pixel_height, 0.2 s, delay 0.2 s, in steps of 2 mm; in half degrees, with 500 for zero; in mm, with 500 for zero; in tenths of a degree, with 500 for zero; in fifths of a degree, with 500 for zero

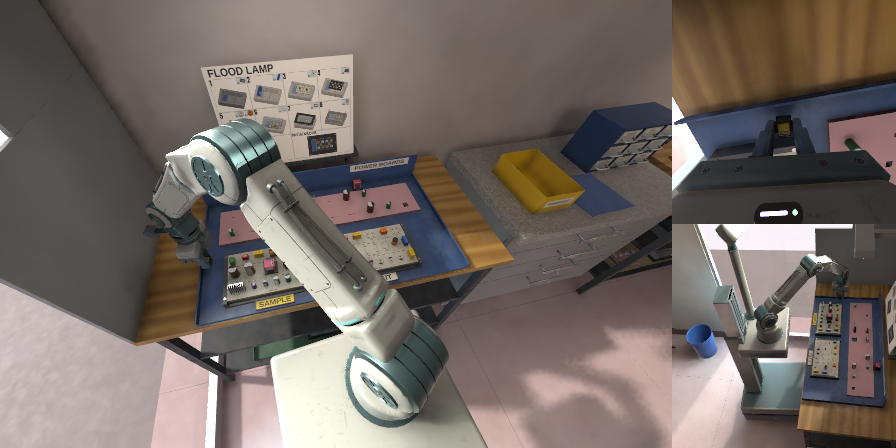R -382 678 413, 1 100 0, -13 0 99, 25. Base. Head -18 51. Camera 1531, 0 78 63, 100 0 0

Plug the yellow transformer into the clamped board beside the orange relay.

R218246453500515500476 B500500500 E501500
